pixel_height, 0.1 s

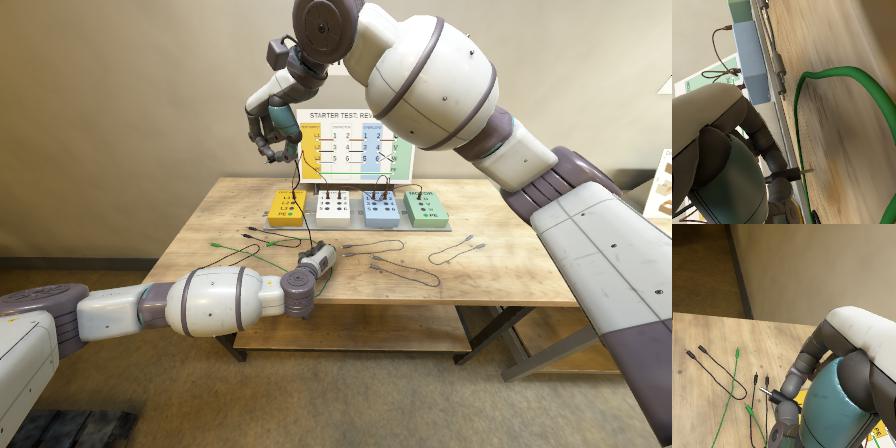R -123 222 435, -4 100 -6, -81 0 58, 0, tips 25 45 133, 27 70 135, 9 56 79. L -85 588 503, -45 42 79, -86 4 -51, 0, tips 24 -43 132, 27 -70 135, 9 -56 79. Base. Head 0 43. Camera 622, 0 68 73, 100 0 0

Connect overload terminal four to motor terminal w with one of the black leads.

R285158398503499499500t502510496i502488493m500500500 L310247040t502489496i502510495m500500500 B500500500 E501500
